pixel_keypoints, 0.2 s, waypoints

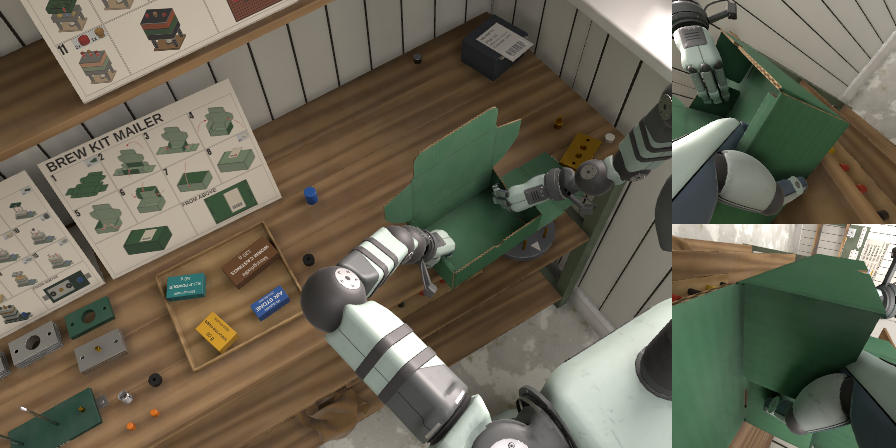R 361 -64 1328, -34 -20 92, -83 52 -19, 0, tips 12 35 103, 18 45 105, 3 44 104, -10 43 102. L 205 79 1286, -5 45 89, -83 48 -29, 4, tips 13 -31 103, 18 -47 104, 4 -48 104, -10 -48 102. Base. Camera 2030, -13 -50 -85

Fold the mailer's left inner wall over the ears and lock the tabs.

R700471506669453506662460506t505528484i498483492m500494497r501495498 L609521510592563508599557507t502476489i498511496m500505498r500502499 B501501500
